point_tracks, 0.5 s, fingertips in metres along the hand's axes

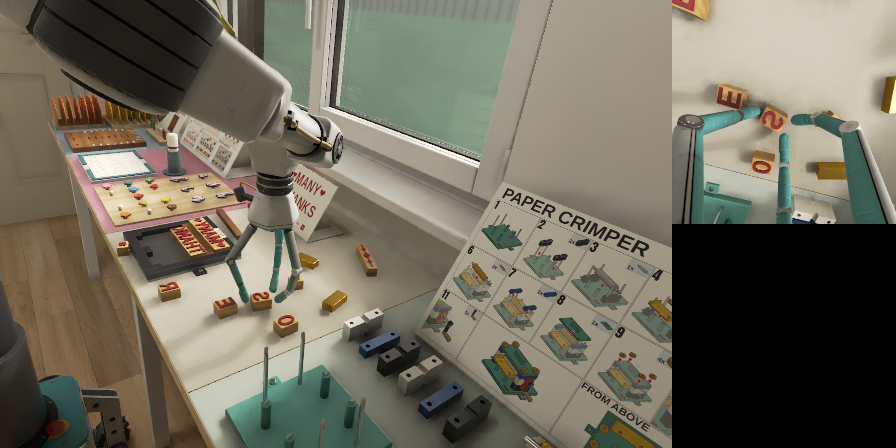R -120 126 785, -10 90 43, 91 -10 40, 40, tips 0 -44 200, 16 9 200, -15 9 200. Base. Camera 495, 9 -89 -44
0: (271.9, 233.5, 0.733)
1: (253.4, 294.2, 0.773)
2: (285.4, 288.9, 0.797)
3 thumb: (0.000, -0.044, 0.200)
4 index: (0.016, 0.009, 0.200)
5 middle: (-0.015, 0.009, 0.200)
base: (0.000, 0.000, 0.000)

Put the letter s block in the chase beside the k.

0: (271.5, 233.7, 0.733)
1: (260.7, 293.1, 0.779)
2: (277.9, 290.2, 0.792)
3 thumb: (0.000, -0.035, 0.200)
4 index: (0.008, 0.004, 0.200)
5 middle: (-0.008, 0.004, 0.199)
